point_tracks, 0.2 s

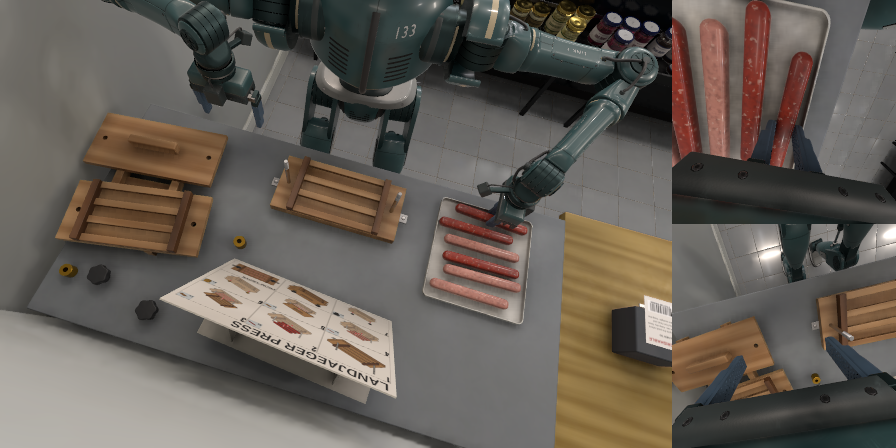R -223 -240 755, -5 36 93, 96 28 -6, 110. L 405 -17 896, -6 36 93, 35 -87 36, 24. Base. Camera 835, 6 -36 -93
0: (217.7, 70.0, 0.643)
1: (204.4, 104.9, 0.759)
2: (260.7, 120.4, 0.751)
10: (517.2, 196.3, 0.785)
11: (493.4, 209.1, 0.904)
12: (490.2, 223.8, 0.888)
base: (0.000, 0.000, 0.000)

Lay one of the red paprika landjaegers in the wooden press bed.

10: (517.3, 196.3, 0.785)
11: (493.4, 209.6, 0.904)
12: (490.3, 223.3, 0.889)
